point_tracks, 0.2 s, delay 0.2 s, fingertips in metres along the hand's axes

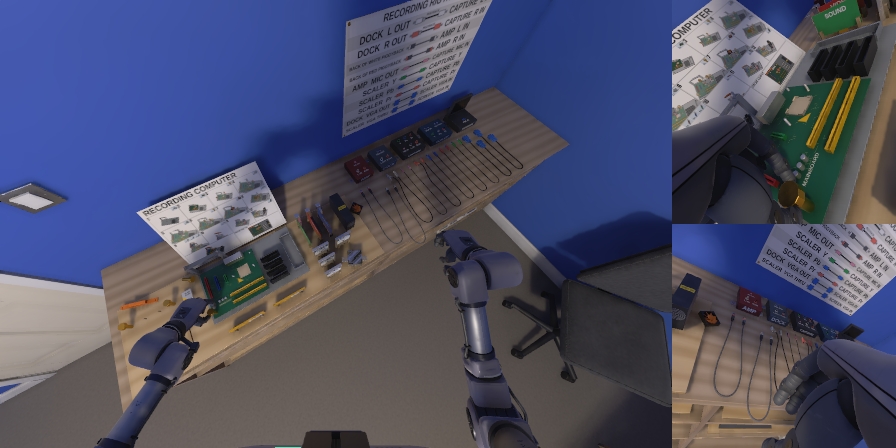R 331 85 706, 0 41 91, -2 -91 41, 32, tips 15 23 124, 23 70 125, 5 70 126, -13 70 122, -33 70 109. L -449 312 795, -1 41 91, -10 91 -41, 8, tips 14 -31 124, 22 -64 125, 5 -44 67, -11 -40 60, -27 -38 54. Base. Head 0 66. Camera 926, 0 -41 -91
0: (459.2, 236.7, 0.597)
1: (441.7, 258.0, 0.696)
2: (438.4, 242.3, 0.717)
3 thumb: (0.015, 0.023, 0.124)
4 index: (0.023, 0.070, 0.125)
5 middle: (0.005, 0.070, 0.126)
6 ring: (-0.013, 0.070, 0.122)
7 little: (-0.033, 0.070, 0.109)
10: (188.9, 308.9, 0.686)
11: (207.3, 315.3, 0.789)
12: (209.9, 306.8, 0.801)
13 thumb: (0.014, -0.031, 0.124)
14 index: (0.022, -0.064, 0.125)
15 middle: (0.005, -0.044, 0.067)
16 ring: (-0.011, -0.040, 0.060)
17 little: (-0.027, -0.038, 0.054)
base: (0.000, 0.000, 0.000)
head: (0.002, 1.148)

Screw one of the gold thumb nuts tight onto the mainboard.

0: (459.3, 236.7, 0.597)
1: (441.8, 258.1, 0.696)
2: (438.4, 242.3, 0.717)
5 middle: (0.005, 0.071, 0.125)
10: (189.1, 307.9, 0.686)
11: (206.5, 312.8, 0.792)
12: (211.2, 308.2, 0.798)
13 thumb: (0.016, -0.043, 0.120)
14 index: (0.021, -0.051, 0.121)
15 middle: (0.005, -0.044, 0.063)
16 ring: (-0.011, -0.041, 0.057)
17 little: (-0.027, -0.039, 0.052)
